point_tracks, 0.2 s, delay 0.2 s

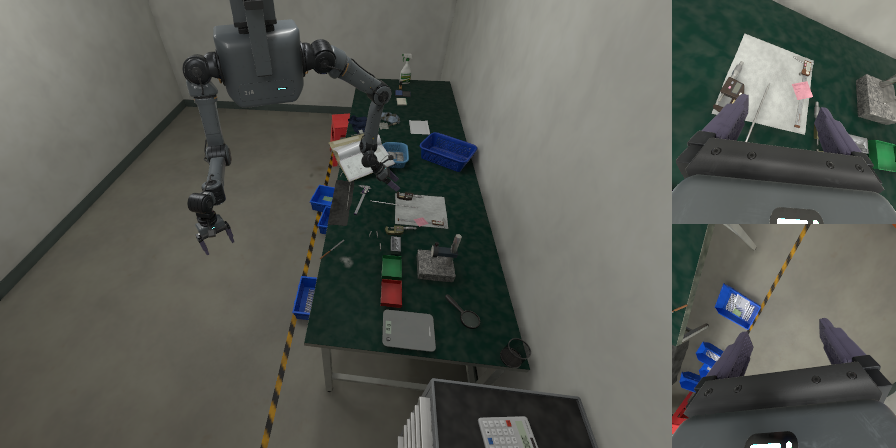R -465 83 1288, 7 75 66, -81 43 -40, 94. L 337 -225 1814, 76 56 34, -9 60 -79, 94. Base. Camera 1346, -1 -69 -72
0: (208.1, 221.1, 1.209)
1: (231.5, 237.4, 1.311)
2: (204.2, 250.5, 1.265)
10: (380.0, 169.6, 1.773)
11: (395.9, 188.1, 1.768)
12: (394.6, 177.8, 1.859)
base: (0.000, 0.000, 0.000)

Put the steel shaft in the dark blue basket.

0: (208.0, 221.1, 1.209)
1: (231.4, 237.4, 1.311)
2: (204.1, 250.6, 1.265)
10: (385.9, 163.6, 1.784)
11: (400.4, 182.9, 1.782)
12: (402.4, 170.7, 1.859)
